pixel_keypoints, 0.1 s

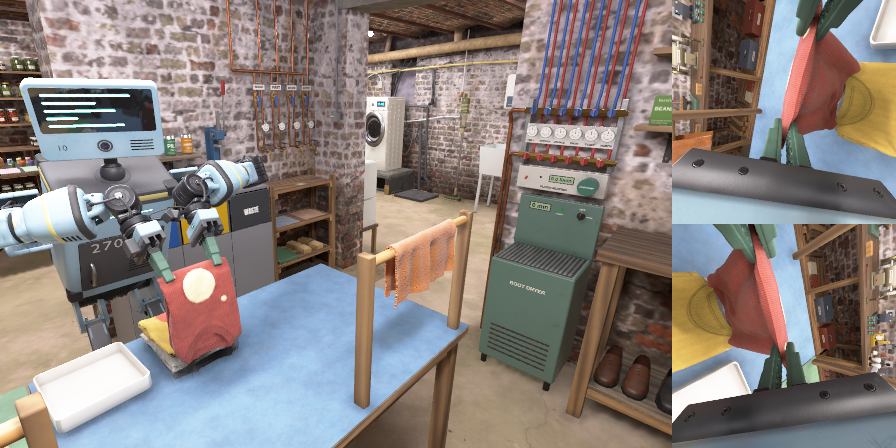R -377 122 868, 55 82 -15, 53 -49 -69, 8. L -294 94 948, 41 86 -30, -53 49 69, 8. Base. Camera 1478, 1 -95 -32

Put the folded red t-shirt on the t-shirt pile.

R303522519327588513329582519 L361500517375563512377558517 B500500500
